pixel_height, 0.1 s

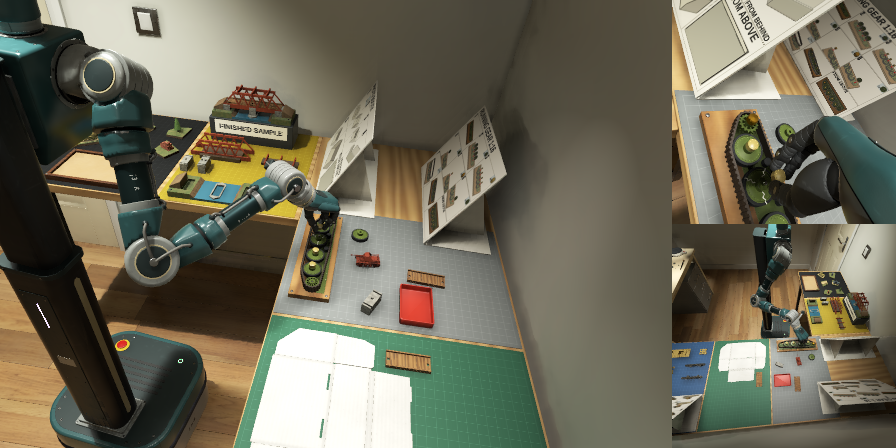R 21 745 901, 5 100 3, 81 -6 59, 7, tips 15 35 124, 24 57 125, 6 56 125, -10 43 56, -22 42 51. Base. Camera 826, 5 63 77, 100 -9 0

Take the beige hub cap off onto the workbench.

R319224081500500500493t502512497i498493498m500495498r500500500l500500500 B500500500
